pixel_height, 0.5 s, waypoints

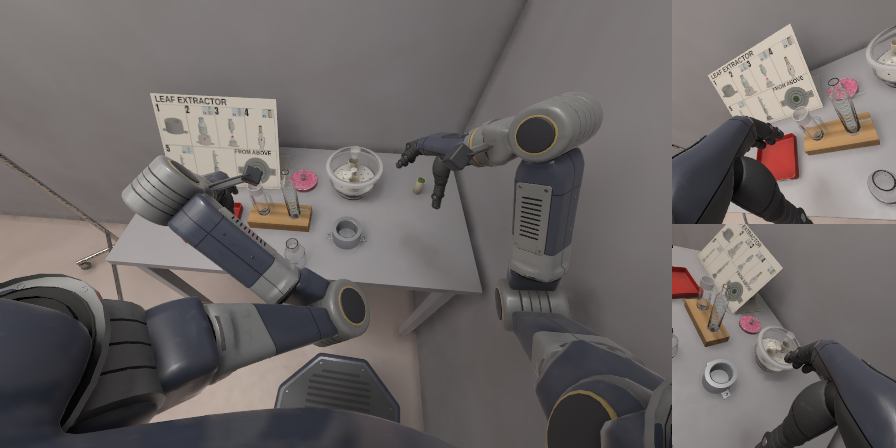R 167 378 360, -11 99 3, -45 -7 89, 96, tips 15 -12 123, 21 106 124, 4 106 125, -13 107 122, -28 104 102. L -226 442 336, 5 100 5, 30 3 -95, 96, tips 15 12 123, 21 -106 124, 4 -106 125, -13 -107 122, -28 -104 102. Base. Camera 705, 0 83 56, 100 0 0

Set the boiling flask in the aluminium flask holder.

R416181327500500500500 L232210262500500500500 B488524623
